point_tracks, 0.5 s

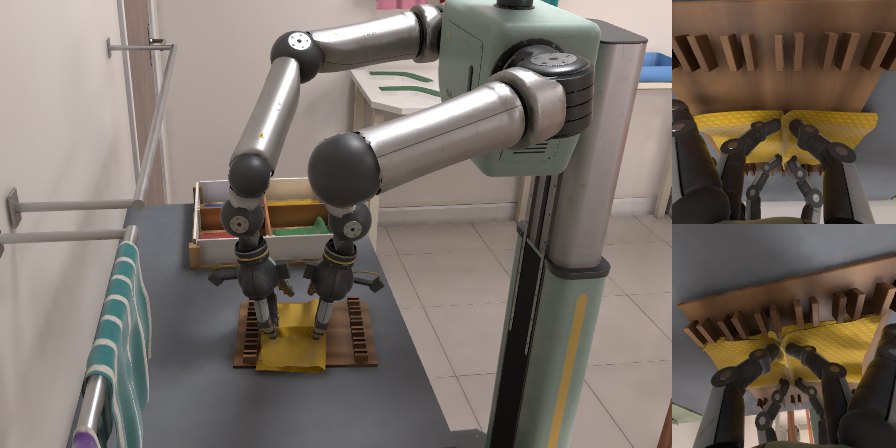R -119 194 1353, 20 89 41, 7 -43 90, 6, tips 0 -15 145, 23 103 129, 0 9 147, -23 102 130. L -34 195 1356, -25 87 43, -3 44 -90, 8, tips 0 15 146, 23 -102 130, 0 -10 147, -23 -102 129. Base. Camera 800, 3 -90 -44
0: (256.7, 270.7, 1.304)
1: (270.9, 329.4, 1.341)
2: (273.0, 321.7, 1.365)
3: (0.000, -0.015, 0.145)
4: (0.023, 0.103, 0.129)
5: (0.000, 0.009, 0.147)
6: (-0.023, 0.102, 0.130)
10: (332.9, 272.8, 1.304)
11: (316.8, 329.9, 1.344)
12: (317.6, 321.6, 1.369)
13: (0.000, 0.015, 0.146)
14: (0.023, -0.102, 0.130)
15: (0.000, -0.010, 0.147)
16: (-0.023, -0.102, 0.129)
base: (0.000, 0.000, 0.000)

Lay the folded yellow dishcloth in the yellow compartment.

0: (256.9, 272.0, 1.306)
1: (271.3, 329.5, 1.346)
2: (272.9, 323.6, 1.364)
3: (0.000, -0.016, 0.145)
4: (0.023, 0.102, 0.129)
5: (0.000, 0.001, 0.147)
10: (333.0, 273.7, 1.306)
11: (317.2, 329.4, 1.350)
12: (317.8, 323.4, 1.367)
13: (0.000, 0.006, 0.143)
15: (0.000, 0.000, 0.144)
16: (-0.023, -0.100, 0.131)
